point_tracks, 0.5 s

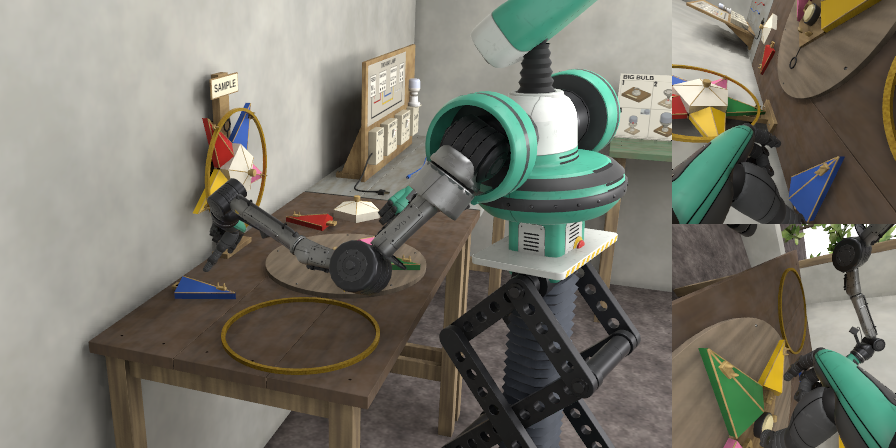R 124 28 1836, -61 65 46, -33 32 -89, 45, tips 16 6 124, 15 88 126, 7 43 74, -9 40 66, -21 39 59. L -262 76 1670, -45 79 42, -31 30 -90, 72, tips 15 12 123, 15 -105 124, 6 -44 74, -10 -40 66, -21 -39 60. Base. Camera 720, 0 -95 -33
0: (416.7, 202.1, 1.781)
1: (388.5, 230.0, 1.865)
2: (381.3, 238.7, 1.807)
3: (0.016, 0.006, 0.124)
4: (0.015, 0.088, 0.126)
5: (0.007, 0.043, 0.074)
6: (-0.009, 0.040, 0.066)
7: (-0.021, 0.039, 0.059)
10: (239.8, 214.3, 1.620)
11: (209.4, 263.8, 1.629)
12: (227.7, 249.8, 1.712)
13: (0.015, 0.012, 0.123)
14: (0.015, -0.105, 0.124)
15: (0.006, -0.044, 0.074)
16: (-0.010, -0.040, 0.066)
17: (-0.021, -0.039, 0.060)
base: (0.000, 0.000, 0.000)

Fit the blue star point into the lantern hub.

0: (416.7, 202.1, 1.781)
1: (388.4, 230.1, 1.864)
2: (381.3, 238.7, 1.807)
3: (0.015, 0.006, 0.124)
6: (-0.010, 0.040, 0.066)
7: (-0.021, 0.039, 0.060)
10: (223.5, 229.5, 1.647)
11: (195.7, 276.7, 1.664)
12: (210.8, 265.0, 1.731)
13: (0.015, 0.001, 0.125)
14: (0.015, -0.092, 0.125)
